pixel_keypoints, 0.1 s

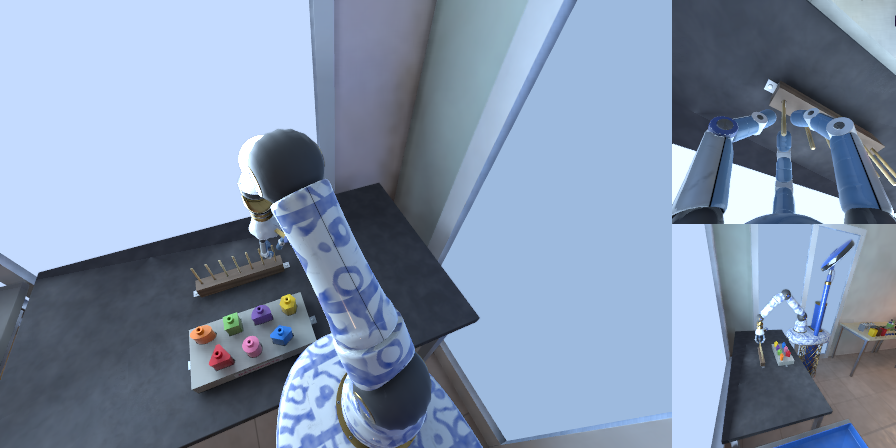R -192 72 851, -1 66 75, -93 27 -25, 20, tips 0 -19 146, 15 9 146, -15 9 146. Base. Camera 802, 0 -66 -75

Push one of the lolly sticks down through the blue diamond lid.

R428495500441532499430536501t500503500i498499501m501499501 B500500500
